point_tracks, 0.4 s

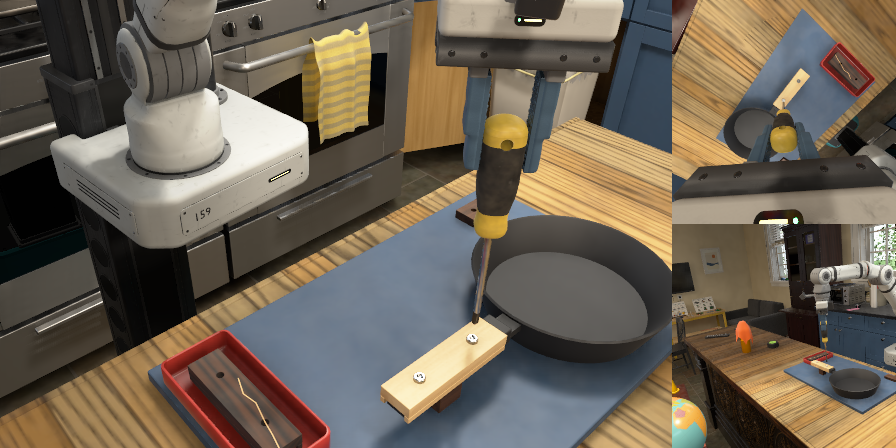R 123 -54 499, 0 82 58, -99 -6 8, 31. Camera 508, 0 -81 -58
0: (527.7, -14.2, 0.430)
1: (535.8, 152.3, 0.497)
2: (465.6, 148.6, 0.502)

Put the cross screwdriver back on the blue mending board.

0: (528.8, -19.7, 0.430)
1: (518.5, 136.9, 0.511)
2: (481.4, 156.0, 0.486)
